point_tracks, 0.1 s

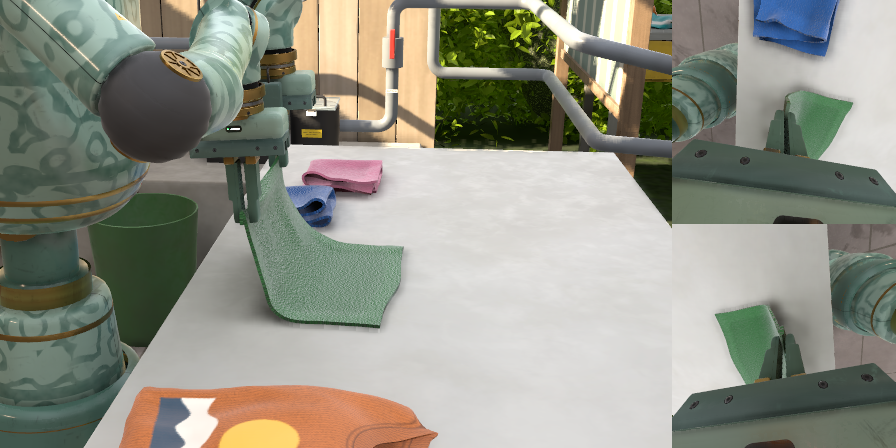R -107 -15 1084, 6 95 32, -99 3 12, 7. L -82 -94 1287, 4 95 32, 99 -1 -12, 3. Base. Camera 1269, 0 -94 -33
0: (235.9, 111.9, 1.046)
1: (256.9, 210.0, 1.083)
2: (235.1, 210.6, 1.086)
10: (271.8, 72.6, 1.249)
11: (285.5, 156.8, 1.286)
12: (269.4, 157.0, 1.288)
base: (0.000, 0.000, 0.000)

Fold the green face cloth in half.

0: (234.0, 120.2, 1.050)
1: (250.1, 218.4, 1.087)
2: (227.6, 217.9, 1.090)
10: (269.2, 80.0, 1.252)
11: (278.4, 163.9, 1.290)
12: (264.1, 163.5, 1.292)
